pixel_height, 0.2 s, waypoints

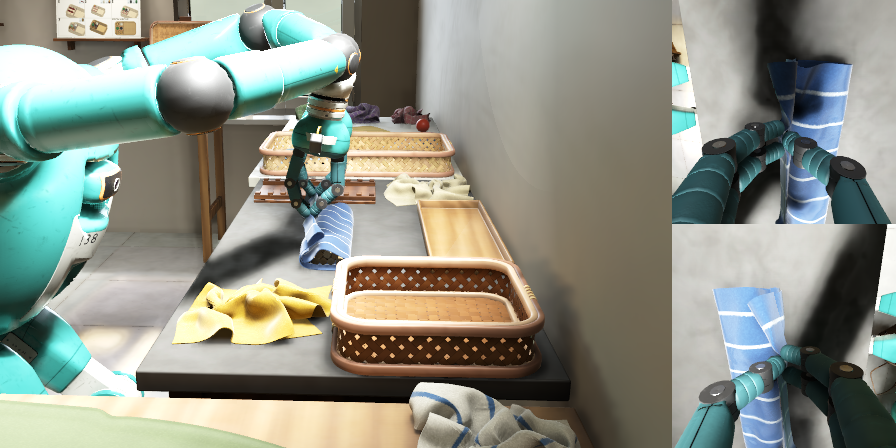R -41 311 1185, -16 99 1, -99 -16 5, 0, tips 0 -8 146, 12 5 147, -12 5 147. L -35 312 1331, -17 99 0, 98 17 -6, 0, tips 0 7 147, 12 -8 148, -12 -6 147. Base. Camera 391, 0 27 96, 100 0 0

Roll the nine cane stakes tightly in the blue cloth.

R312205083500500501500t500520489i500486493m500486493 L318185082500500501501t500478488i500516493m500516492 B500500500
